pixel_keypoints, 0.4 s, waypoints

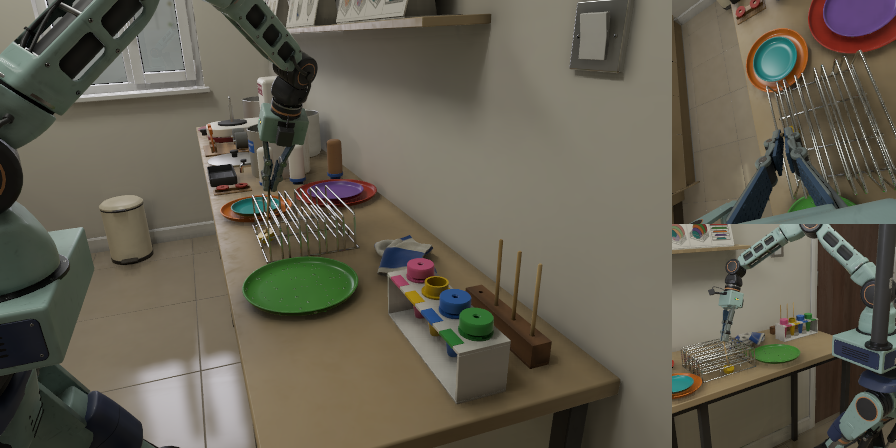R -151 -97 1126, -25 75 61, 94 5 33, 5. Base. Camera 466, -5 -93 -37

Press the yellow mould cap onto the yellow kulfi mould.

R448370503433436503440438501 B500500500
